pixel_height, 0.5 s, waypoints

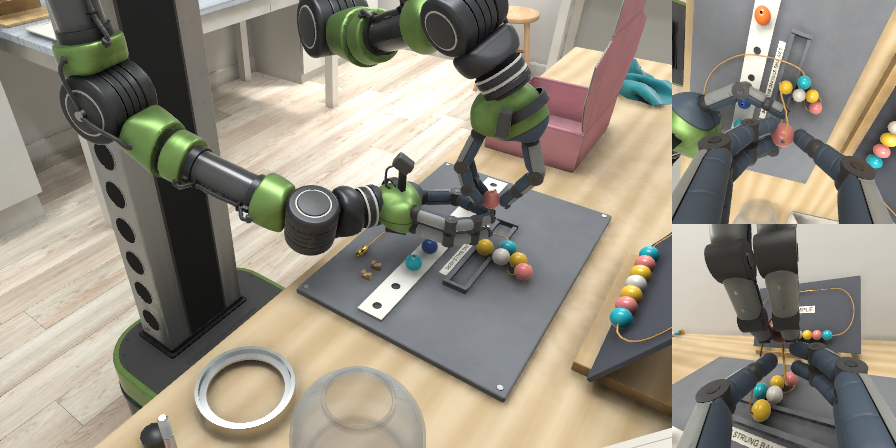R 199 435 613, 96 0 -29, -29 0 -96, 12, tips 0 -15 145, 12 14 147, -12 14 147. L 207 394 611, 0 100 0, 91 0 -42, 16, tips 0 18 145, 12 -15 147, -12 -16 147. Base. Camera 523, 0 59 81, 100 0 0

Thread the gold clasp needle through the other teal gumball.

R480217088500500501490t500505500i500495500m500494500 L492193129500500500485t500496499i500504499m500504499 B499500500
